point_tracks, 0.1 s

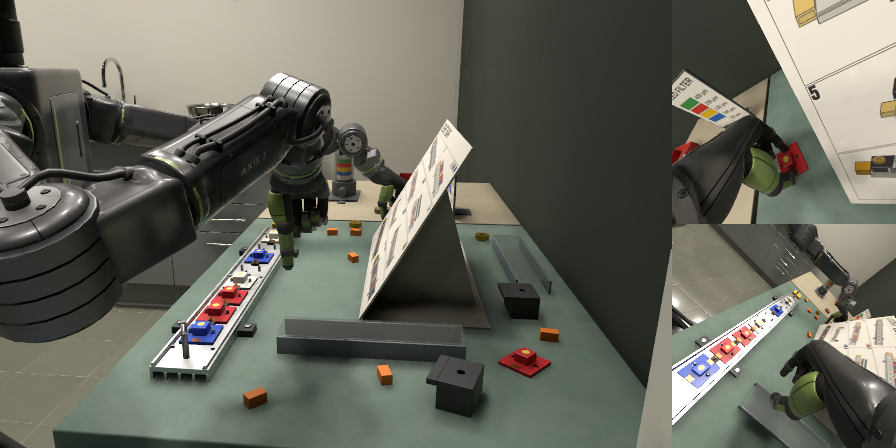R -64 40 728, 0 96 27, -5 -26 96, 15, tips 15 25 124, 15 68 125, 7 43 74, -10 40 66, -21 39 60. L 144 -4 1275, 1 96 26, -97 7 -22, 16, tips 15 -25 124, 15 -68 125, 6 -43 74, -10 -40 66, -22 -39 59. Base. Camera 368, 0 -96 -28
0: (284.9, 163.9, 0.697)
1: (287.0, 257.0, 0.711)
2: (287.9, 248.6, 0.745)
3: (0.015, 0.025, 0.124)
4: (0.015, 0.068, 0.125)
5: (0.007, 0.043, 0.074)
6: (-0.010, 0.040, 0.066)
7: (-0.021, 0.039, 0.060)
10: (397.4, 170.7, 1.243)
11: (389.3, 221.8, 1.271)
12: (403.6, 220.7, 1.279)
13: (0.015, -0.025, 0.124)
14: (0.015, -0.068, 0.125)
15: (0.006, -0.043, 0.074)
16: (-0.010, -0.040, 0.066)
17: (-0.022, -0.039, 0.059)
base: (0.000, 0.000, 0.000)

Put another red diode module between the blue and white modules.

0: (284.9, 164.0, 0.697)
1: (287.1, 257.0, 0.711)
2: (288.0, 248.7, 0.745)
3: (0.015, 0.026, 0.124)
10: (397.5, 170.8, 1.243)
11: (389.5, 221.9, 1.271)
12: (403.3, 220.9, 1.278)
13: (0.015, -0.027, 0.124)
14: (0.015, -0.066, 0.125)
16: (-0.010, -0.040, 0.065)
17: (-0.021, -0.039, 0.059)
